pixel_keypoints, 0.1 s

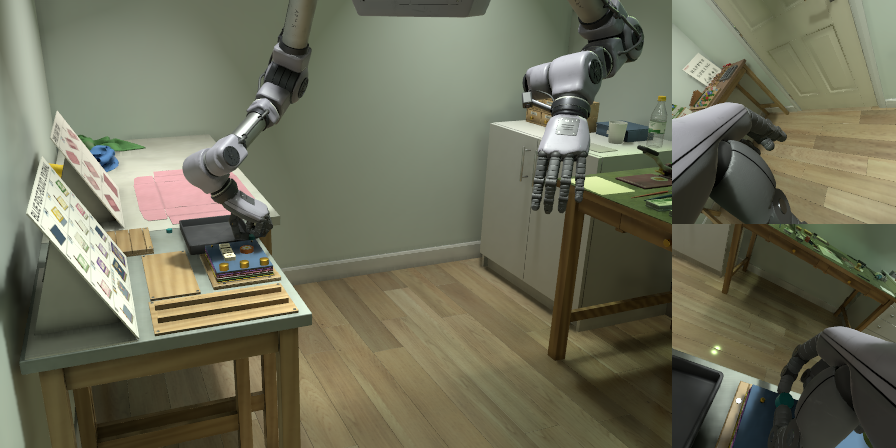R -200 38 1550, -4 89 46, 99 -3 15, 4, tips 16 32 108, 22 58 110, 5 45 63, -12 43 56, -28 40 51. L 368 -50 1125, 0 94 33, 42 -30 85, 96, tips 15 12 123, 26 -105 124, 5 -106 125, -16 -106 122, -40 -102 103. Base. Camera 595, 0 -94 -33

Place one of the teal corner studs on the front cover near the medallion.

R415454504412523503419522502t501505498i500495497m500500500r500499501l500500500 B500500500
